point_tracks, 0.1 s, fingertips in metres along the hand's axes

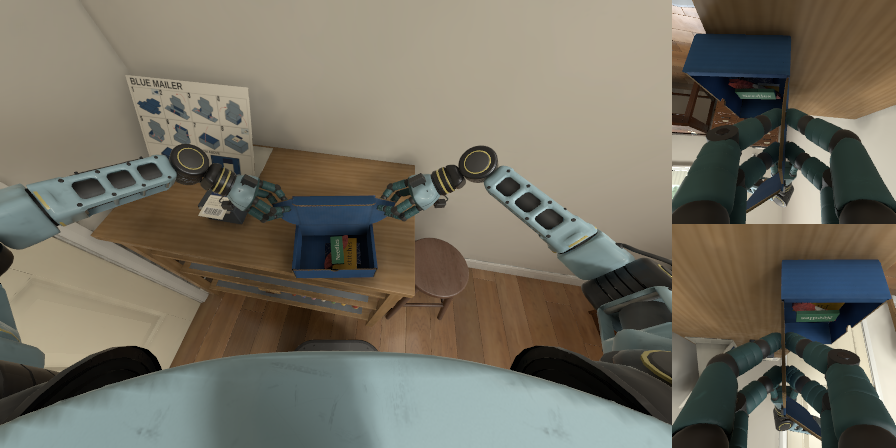R 129 -42 585, -74 35 57, 1 86 -52, 0, tips 19 -7 130, 19 6 131, -19 6 131, -19 -7 131. L -139 -39 583, 74 37 56, 0 -83 55, 0, tips 19 7 130, 19 -6 130, -19 -7 130, -19 6 130. Base. Head 0 58. Camera 1426, 0 -53 -85
0: (429.5, 186.2, 0.517)
1: (383.9, 203.7, 0.591)
2: (384.9, 209.9, 0.580)
3 thumb: (0.019, -0.007, 0.130)
4 index: (0.019, 0.006, 0.131)
5 middle: (-0.019, 0.006, 0.131)
6 ring: (-0.019, -0.007, 0.131)
10: (235.8, 186.9, 0.516)
11: (282.0, 205.0, 0.589)
12: (280.9, 211.1, 0.578)
13 thumb: (0.019, 0.007, 0.130)
14 index: (0.019, -0.006, 0.130)
15 middle: (-0.019, -0.007, 0.130)
16 ring: (-0.019, 0.006, 0.130)
base: (0.000, 0.000, 0.000)
head: (0.000, 1.012)

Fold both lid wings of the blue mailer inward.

0: (430.9, 197.2, 0.501)
1: (385.0, 206.7, 0.586)
2: (384.0, 212.9, 0.576)
3 thumb: (0.019, 0.009, 0.121)
4 index: (0.019, -0.021, 0.113)
5 middle: (-0.019, -0.019, 0.114)
6 ring: (-0.019, 0.019, 0.114)
10: (234.5, 199.3, 0.499)
11: (281.1, 207.9, 0.585)
12: (282.2, 214.0, 0.575)
13 thumb: (0.019, -0.008, 0.123)
14 index: (0.019, 0.020, 0.113)
15 middle: (-0.019, 0.021, 0.111)
16 ring: (-0.019, -0.017, 0.116)
